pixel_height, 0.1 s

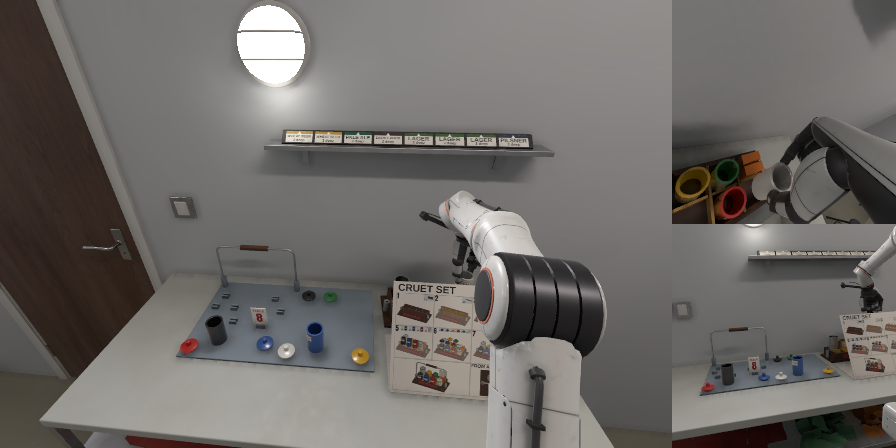R 405 579 710, 2 100 -5, 80 1 61, 27, tips 21 33 176, 22 100 178, 9 64 89, -14 60 80, -31 60 72. Base. Camera 785, 0 49 87, 100 0 0

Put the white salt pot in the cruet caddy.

R464281175500502499485t501515497i502484497m500500500r500500500l501500500 B500500500
